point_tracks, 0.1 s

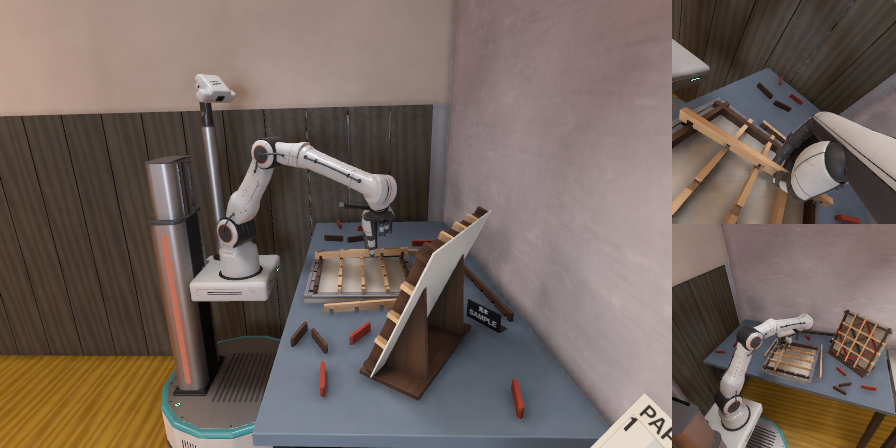R 126 89 1333, 5 93 36, 4 -36 93, 4, tips 21 54 176, 34 79 178, 9 80 178, -15 61 80, -31 59 72. Base. Camera 554, -3 -96 -29
0: (370.1, 216.2, 1.290)
1: (370.8, 249.6, 1.322)
2: (370.5, 246.7, 1.344)
3: (0.021, 0.054, 0.176)
4: (0.034, 0.079, 0.178)
5: (0.009, 0.080, 0.178)
6: (-0.015, 0.061, 0.080)
7: (-0.031, 0.059, 0.072)
base: (0.000, 0.000, 0.000)

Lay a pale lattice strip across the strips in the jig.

0: (369.9, 217.3, 1.290)
1: (370.7, 250.2, 1.325)
2: (370.5, 247.8, 1.343)
3: (0.024, 0.081, 0.166)
4: (0.031, 0.064, 0.172)
5: (0.008, 0.066, 0.172)
6: (-0.015, 0.061, 0.079)
